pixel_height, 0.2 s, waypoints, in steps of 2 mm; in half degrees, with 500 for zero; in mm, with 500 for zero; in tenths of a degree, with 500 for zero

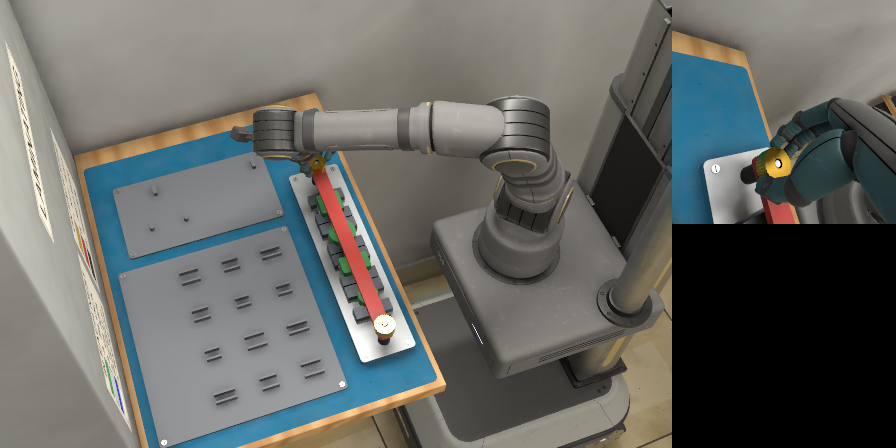R -33 1098 846, 0 100 0, 55 0 83, 28, tips 12 18 104, 20 58 105, 5 59 105. Base. Camera 1980, 0 83 55, 100 0 0

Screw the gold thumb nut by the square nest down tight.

R316161441500438499502t500499500i500502500m500502500 B500500500
